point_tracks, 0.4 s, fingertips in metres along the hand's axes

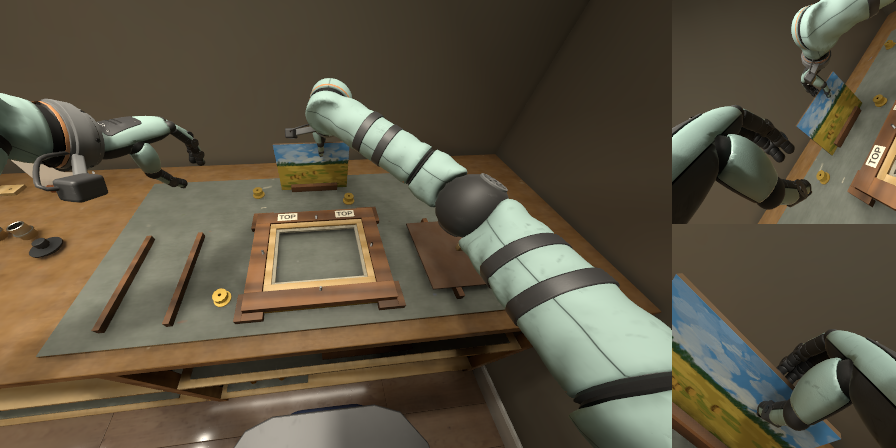R -42 -207 604, -4 49 87, -10 -87 48, 27, tips 13 20 105, 18 59 105, 3 59 105. L -227 -83 344, 9 39 92, -32 88 -34, 30, tips 12 -18 104, 18 -61 106, 3 -61 105. Base. Camera 463, 2 -66 -75
0: (318.6, 104.1, 0.500)
1: (320.1, 152.6, 0.593)
2: (319.0, 140.4, 0.615)
3 thumb: (0.013, 0.020, 0.105)
4 index: (0.018, 0.059, 0.105)
5 middle: (0.003, 0.059, 0.105)
10: (107.4, 99.0, 0.234)
11: (178.3, 182.5, 0.336)
12: (196.1, 156.1, 0.353)
13 thumb: (0.012, -0.018, 0.104)
14 index: (0.018, -0.061, 0.106)
15 middle: (0.003, -0.061, 0.105)
base: (0.000, 0.000, 0.000)

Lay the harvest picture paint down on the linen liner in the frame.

0: (318.6, 104.2, 0.500)
1: (319.9, 151.1, 0.596)
2: (319.0, 141.9, 0.613)
3 thumb: (0.013, 0.026, 0.105)
4 index: (0.018, 0.054, 0.105)
5 middle: (0.004, 0.054, 0.105)
10: (107.0, 99.1, 0.234)
11: (178.0, 182.5, 0.336)
12: (195.8, 156.2, 0.353)
15 middle: (0.003, -0.062, 0.105)
